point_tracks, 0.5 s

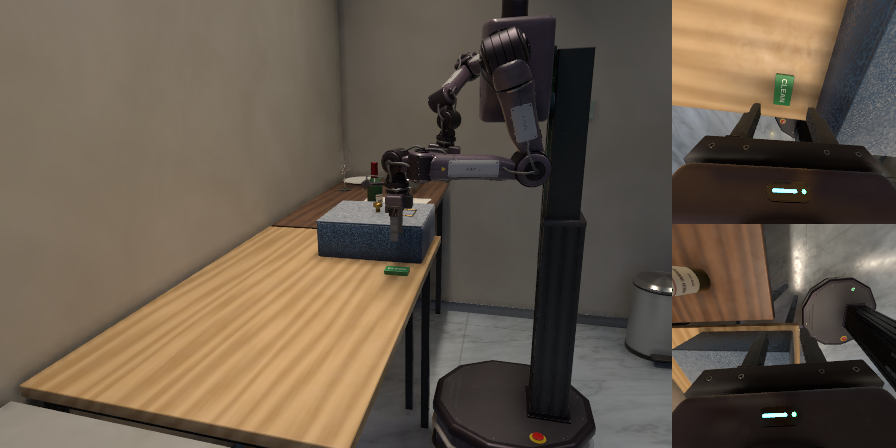R 375 -165 1834, -9 94 32, 95 18 -27, 45. L 175 26 1462, 3 96 27, 27 -27 92, 66. Base. Camera 1333, -4 -96 -27
0: (444.0, 144.2, 1.796)
1: (429.8, 175.8, 1.843)
2: (447.8, 178.6, 1.826)
10: (395.6, 191.3, 1.429)
11: (398.0, 228.0, 1.501)
12: (393.2, 236.5, 1.422)
base: (0.000, 0.000, 0.000)

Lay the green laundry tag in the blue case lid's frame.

0: (444.0, 144.2, 1.796)
1: (429.7, 175.8, 1.843)
2: (447.8, 178.6, 1.826)
10: (396.0, 201.7, 1.435)
11: (398.9, 237.7, 1.507)
12: (393.0, 246.7, 1.428)
